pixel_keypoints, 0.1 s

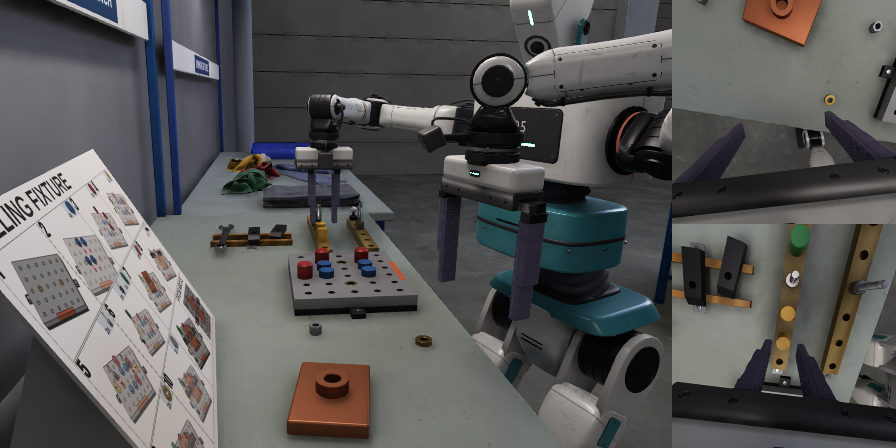R -30 -15 1239, -1 97 24, 99 -2 13, 39. L 186 84 672, -2 97 25, -43 -23 87, 128. Base. Camera 372, 2 -97 -25

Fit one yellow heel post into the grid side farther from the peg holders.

R486430507473504507498504507 L650460500 B500500500
